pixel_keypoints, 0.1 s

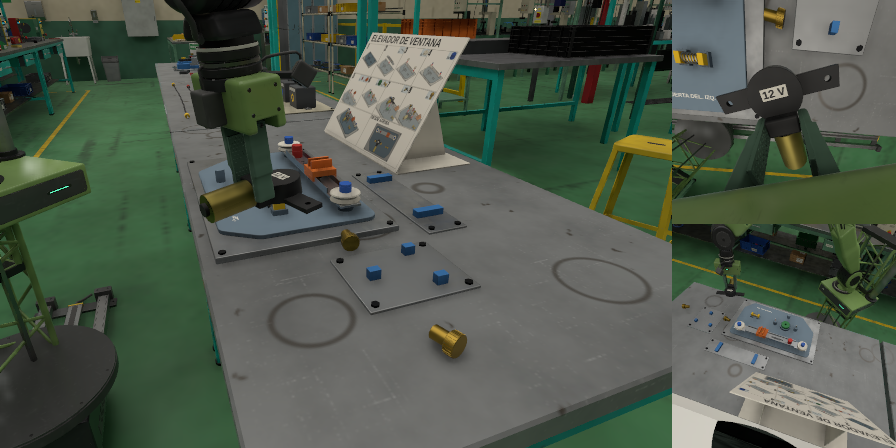R -97 -36 530, 8 88 47, 65 31 -69, 35. Base. Camera 301, -1 -91 -42

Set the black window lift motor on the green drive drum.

R398288588410427556417433603 B500500500
